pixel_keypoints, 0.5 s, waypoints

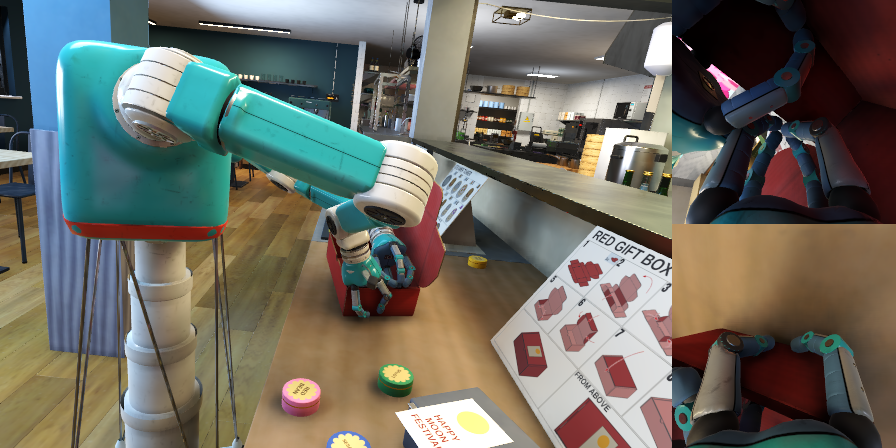R 75 184 903, 25 91 33, -84 3 55, 22, tips 0 -23 120, 19 0 119, 0 12 118, -7 0 119. L 135 124 882, 17 65 -74, -14 76 63, 4, tips 0 5 118, 12 0 123, 0 -12 123, -12 0 123. Base. Camera 1180, 10 -96 -26

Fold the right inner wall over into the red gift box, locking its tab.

R520550503544624497522621506t500490501i510500501m500513502r487500502 L546502510554581544566530481t500561502i546500495m500474500r466500499 B500500500
